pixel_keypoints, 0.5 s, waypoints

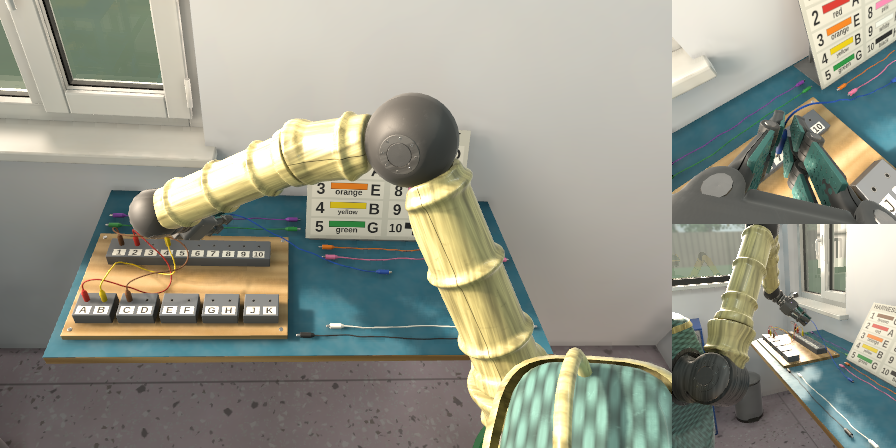R -260 -8 1070, 23 4 97, 65 73 -19, 11. Base. Camera 931, 10 -72 -69

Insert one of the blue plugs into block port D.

R293557442321517440330525445 B500500500
